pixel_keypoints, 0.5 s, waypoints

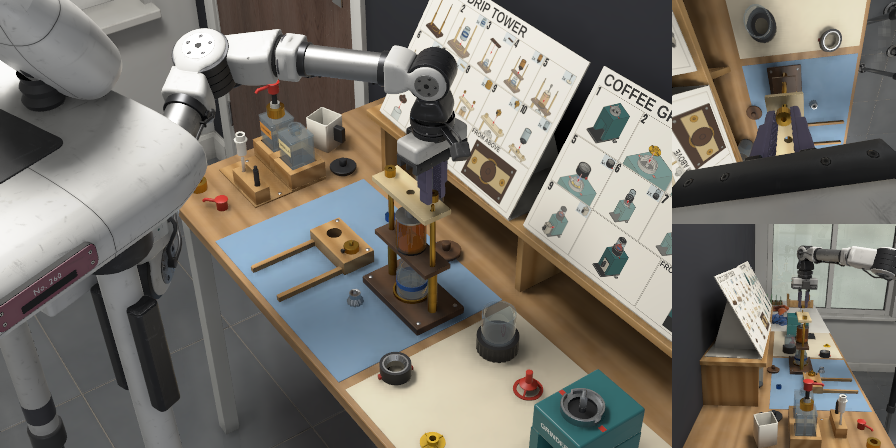R 158 -51 1734, 6 78 63, -77 43 -47, 18. Camera 1329, -5 -78 -62

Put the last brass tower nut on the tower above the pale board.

R594367502599454500589461504
